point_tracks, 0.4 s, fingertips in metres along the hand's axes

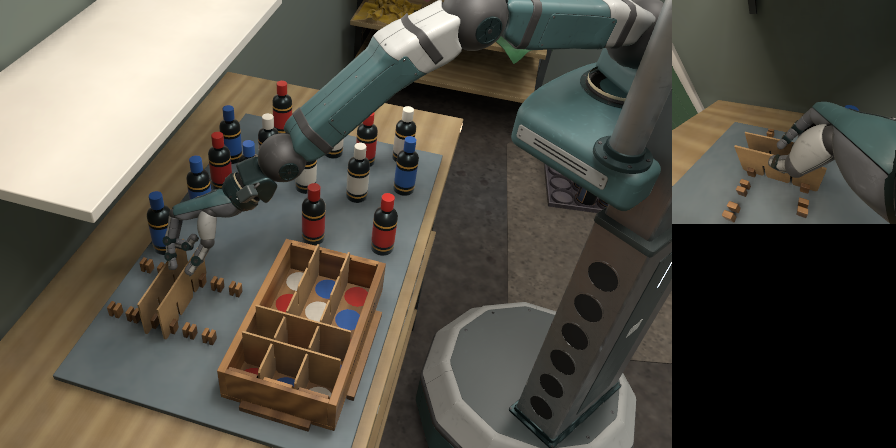R -248 65 1055, -26 96 8, -93 -27 23, 5, tips 15 32 124, 15 61 126, 6 43 74. Base. Camera 1690, 4 -73 -69
0: (199.3, 191.2, 1.045)
1: (187.9, 265.6, 1.052)
2: (174.0, 261.0, 1.058)
3 thumb: (0.015, 0.032, 0.124)
4 index: (0.015, 0.061, 0.126)
5 middle: (0.006, 0.043, 0.074)
base: (0.000, 0.000, 0.000)

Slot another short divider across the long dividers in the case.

0: (199.0, 193.7, 1.048)
1: (188.1, 267.9, 1.056)
2: (174.4, 263.5, 1.062)
